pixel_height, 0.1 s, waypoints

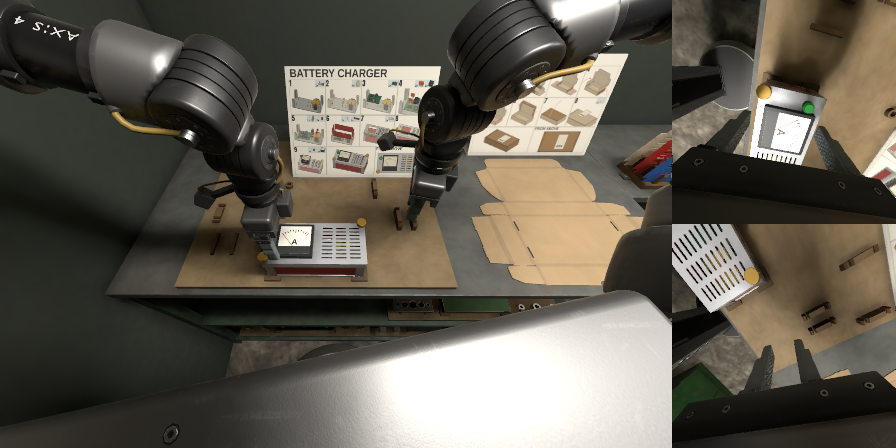R 160 376 304, 0 100 0, 28 0 96, 29. L -122 400 256, 0 100 1, 1 -1 100, 89. Base. Head -11 55. Camera 544, 0 82 57, 100 0 0

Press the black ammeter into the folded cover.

R411207168500500500500 L235235163499501501499 B500500500 E503499
